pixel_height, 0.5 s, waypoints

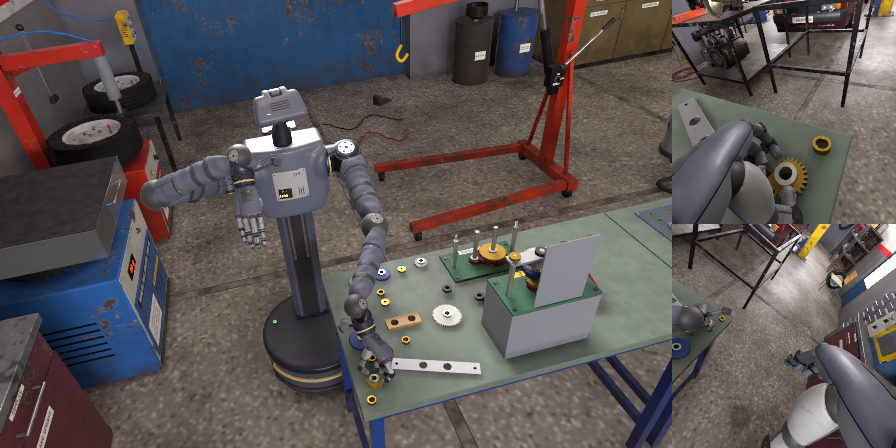R -298 820 1088, 0 100 0, 21 0 -98, 96, tips 15 -12 123, 21 106 124, 4 106 125, -13 107 122, -28 104 102. L 2 1215 844, -23 90 -38, -86 0 51, 21, tips 17 -22 106, 17 -72 108, 6 -43 74, -10 -40 66, -22 -39 59. Base. Camera 1230, -5 60 80, 100 9 0

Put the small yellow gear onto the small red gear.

R259230411 L373380005500500500499t501498500i500502500m500500499r500500499l500500500 B500500500
